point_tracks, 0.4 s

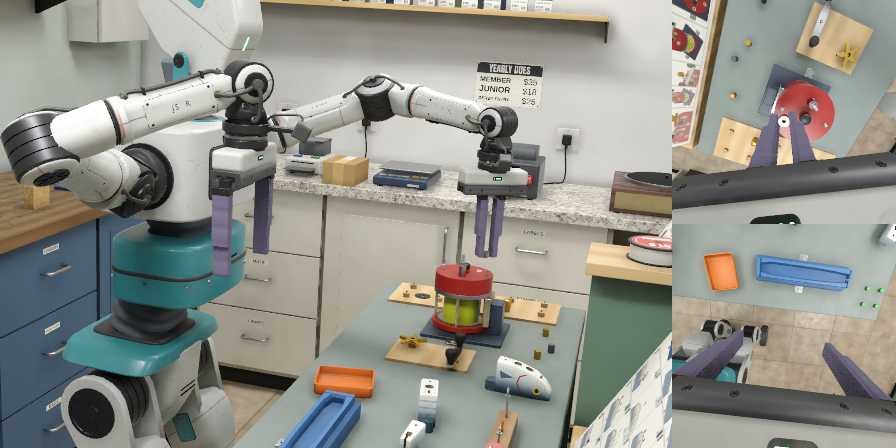R -140 48 1408, -5 97 23, -33 20 -92, 128. L 302 53 1897, -5 97 23, -98 0 -21, 16. Base. Camera 654, 5 -97 -23
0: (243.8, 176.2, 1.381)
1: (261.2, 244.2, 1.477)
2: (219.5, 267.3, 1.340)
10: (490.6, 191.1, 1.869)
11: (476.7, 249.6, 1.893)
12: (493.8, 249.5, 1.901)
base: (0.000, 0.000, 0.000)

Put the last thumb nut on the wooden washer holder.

0: (243.9, 176.0, 1.381)
1: (261.2, 244.1, 1.477)
2: (219.6, 267.1, 1.340)
10: (471.7, 186.5, 1.933)
11: (460.0, 242.4, 1.964)
12: (473.4, 243.6, 1.959)
